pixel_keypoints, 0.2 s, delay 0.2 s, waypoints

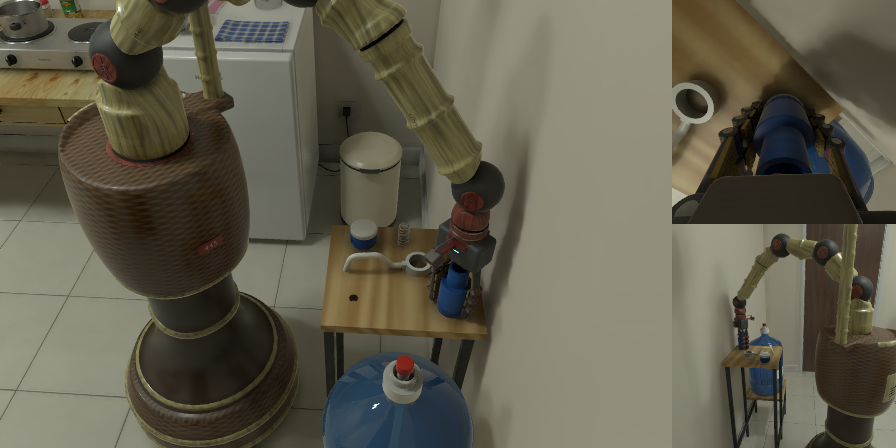R 226 143 1048, 1 73 68, 65 51 -56, 57. Base. Camera 853, -1 -73 -69

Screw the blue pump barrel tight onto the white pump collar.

R626538490602587490631620493 B501500500
